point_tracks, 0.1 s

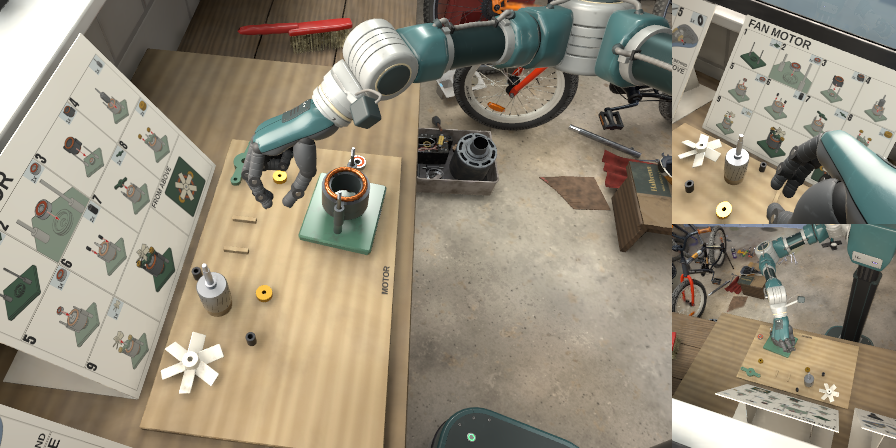R -77 -36 691, -13 82 56, -99 -10 -9, 12, tips 16 34 123, 23 61 124, 6 61 124, -10 40 65, -21 39 59. Camera 721, 3 -56 -83
0: (284.5, 113.2, 0.624)
1: (289.5, 197.9, 0.692)
2: (265.8, 195.4, 0.690)
3: (0.016, 0.034, 0.123)
4: (0.023, 0.061, 0.124)
5: (0.006, 0.061, 0.124)
6: (-0.010, 0.040, 0.065)
7: (-0.021, 0.039, 0.059)

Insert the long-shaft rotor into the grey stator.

0: (271.7, 125.4, 0.625)
1: (274.7, 213.5, 0.684)
2: (245.9, 207.1, 0.684)
3: (0.015, 0.029, 0.124)
4: (0.024, 0.065, 0.126)
5: (0.006, 0.064, 0.125)
6: (-0.010, 0.040, 0.066)
